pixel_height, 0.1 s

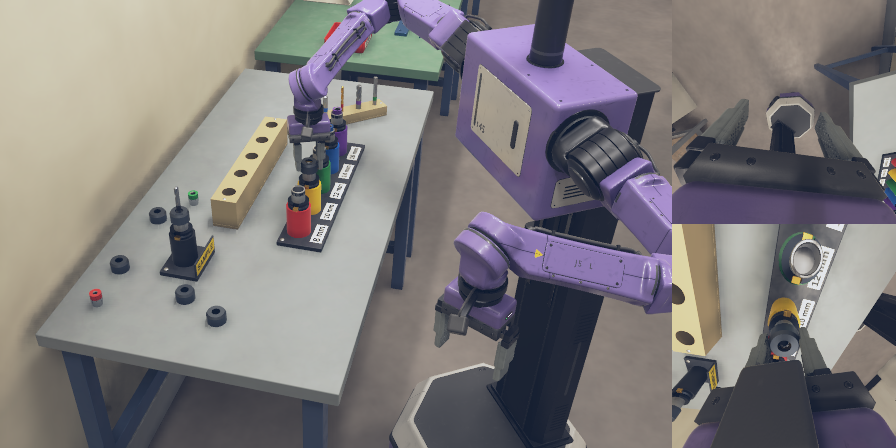R -51 981 1561, 0 100 0, 98 0 17, 41. L 218 854 823, 0 100 0, -76 0 65, 94. Base. Camera 1125, 1 60 80, 100 -1 0

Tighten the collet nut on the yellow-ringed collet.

R308162144500507500490 L470352271 B500500500
